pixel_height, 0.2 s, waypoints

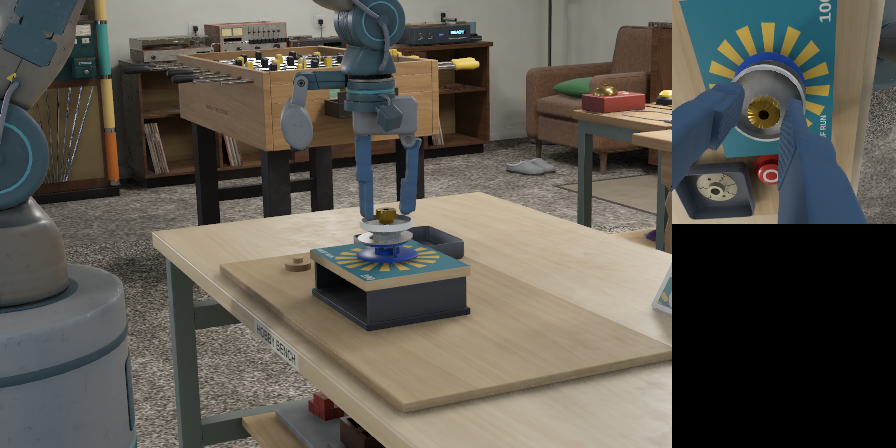R 39 312 1466, -1 100 0, -100 -1 -2, 35. Camera 460, -1 22 98, 100 4 0

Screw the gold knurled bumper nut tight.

R375209149500439500500
